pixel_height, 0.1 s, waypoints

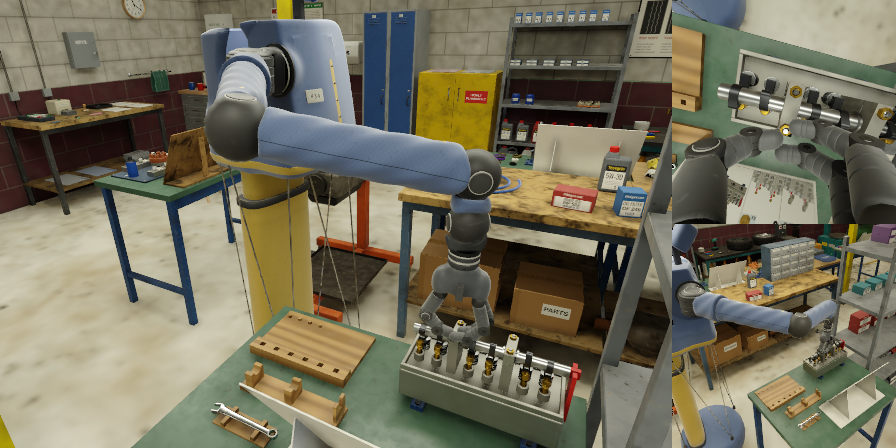R 237 589 730, 0 100 1, 95 1 -31, 0, tips 0 -12 159, 15 15 162, -15 0 155. Camera 763, -1 41 91, 100 2 0

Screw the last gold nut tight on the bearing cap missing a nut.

R453335174500534500500t500515489i500481490m500496498
